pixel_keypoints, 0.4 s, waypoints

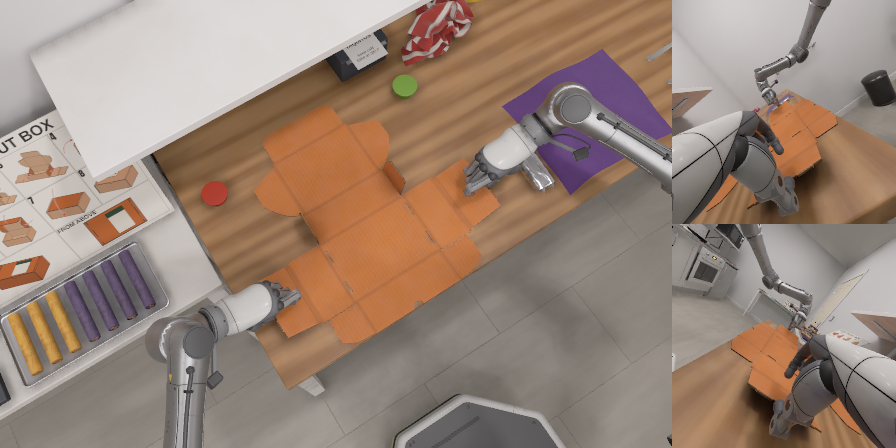R 289 -70 1176, -29 49 82, -80 35 -49, 21, tips 16 25 122, 17 78 123, 7 47 80, -11 44 71. L -101 162 1111, 35 11 93, -78 59 22, 22, tips 15 -24 122, 17 -77 124, 7 -47 80, -11 -43 71. Base. Camera 1136, -3 -32 -95

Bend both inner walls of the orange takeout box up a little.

R673399516649445515638453518t501503500i500500500m500500500r500500500 L414633515435641513450625515t501497499i500500500m500500499 B500500500
